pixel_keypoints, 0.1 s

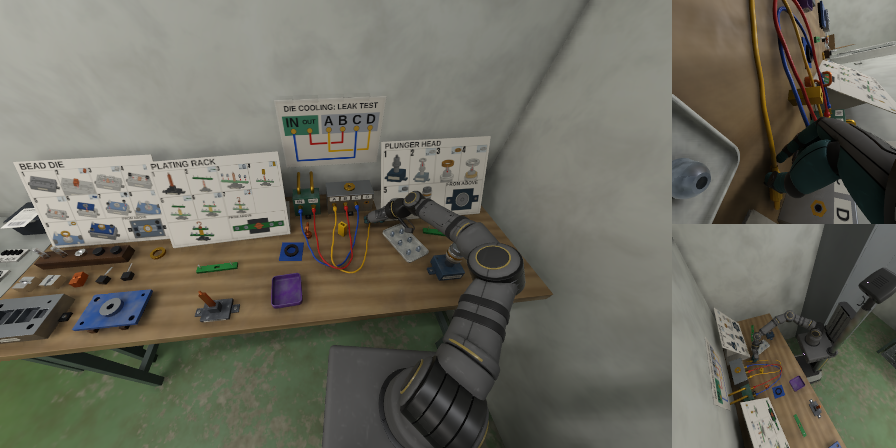R 140 -9 885, -6 19 98, -99 8 -7, 8, tips 13 25 105, 13 54 105, 6 37 62. Base. Head 3 47. Camera 661, 0 -68 -74

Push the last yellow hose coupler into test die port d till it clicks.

R542485500539495501529496500t500497499i500502500m500500500 B500500500
